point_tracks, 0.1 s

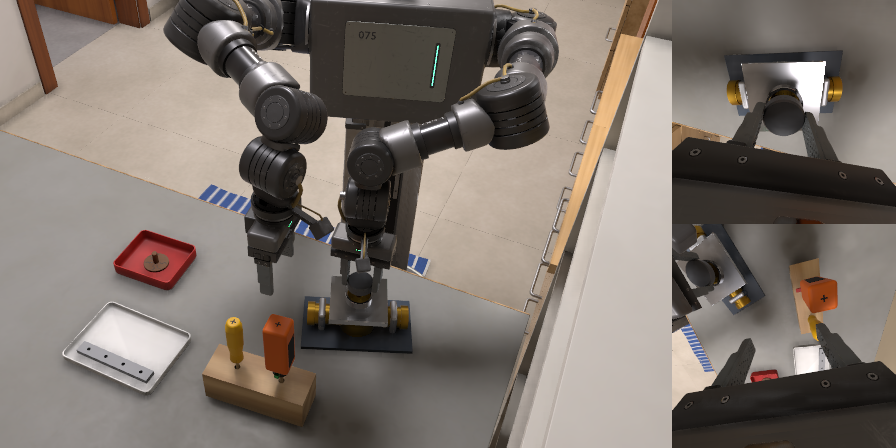R -96 72 1100, -3 73 68, -31 64 -70, 80. L 47 109 1286, -3 73 68, -96 -22 19, 48. Base. Camera 1094, 3 -73 -69
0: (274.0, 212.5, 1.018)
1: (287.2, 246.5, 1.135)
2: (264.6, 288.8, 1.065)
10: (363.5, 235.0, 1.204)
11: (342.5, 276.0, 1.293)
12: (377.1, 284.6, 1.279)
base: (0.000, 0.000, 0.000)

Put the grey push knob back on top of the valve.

0: (273.8, 212.5, 1.018)
1: (287.1, 246.4, 1.135)
2: (264.4, 288.8, 1.065)
10: (362.8, 238.8, 1.209)
11: (344.9, 280.2, 1.296)
12: (373.3, 287.2, 1.285)
